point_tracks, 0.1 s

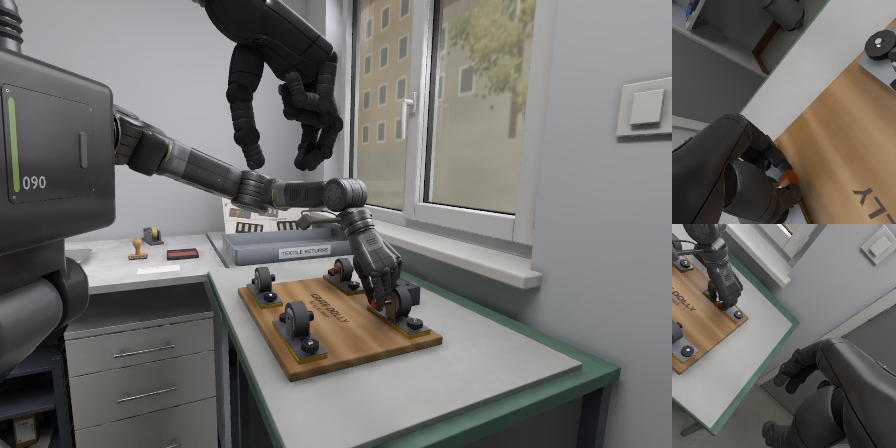R -51 -65 336, -2 99 16, 81 -8 58, 37, tips 15 21 124, 24 72 125, 6 73 125, -10 40 66, -22 39 59. L 77 152 693, 14 93 33, -42 -24 87, 3, tips 16 -34 124, 16 -60 125, 6 -45 62, -10 -43 56, -22 -42 51. Base. Camera 335, 2 -99 -15
0: (280.6, 16.9, 0.317)
1: (252.9, 152.9, 0.320)
2: (307.2, 155.0, 0.353)
3: (0.015, 0.021, 0.124)
4: (0.024, 0.072, 0.125)
5: (0.006, 0.073, 0.125)
6: (-0.010, 0.040, 0.066)
7: (-0.022, 0.039, 0.059)
10: (367.7, 244.7, 0.653)
11: (371.6, 298.5, 0.703)
12: (377.8, 303.7, 0.683)
13: (0.016, -0.034, 0.124)
14: (0.016, -0.060, 0.125)
15: (0.006, -0.045, 0.062)
16: (-0.010, -0.043, 0.056)
17: (-0.022, -0.042, 0.051)
base: (0.000, 0.000, 0.000)

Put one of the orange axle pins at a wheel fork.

0: (279.3, 17.0, 0.320)
1: (251.9, 151.9, 0.322)
2: (305.9, 154.1, 0.355)
3: (0.014, 0.021, 0.124)
4: (0.024, 0.072, 0.126)
5: (0.006, 0.072, 0.125)
7: (-0.021, 0.039, 0.059)
10: (362.2, 242.2, 0.673)
11: (371.9, 298.9, 0.705)
12: (377.3, 301.8, 0.687)
13: (0.019, -0.067, 0.108)
14: (0.022, -0.028, 0.109)
16: (-0.011, -0.042, 0.056)
17: (-0.022, -0.042, 0.050)
base: (0.000, 0.000, -0.001)
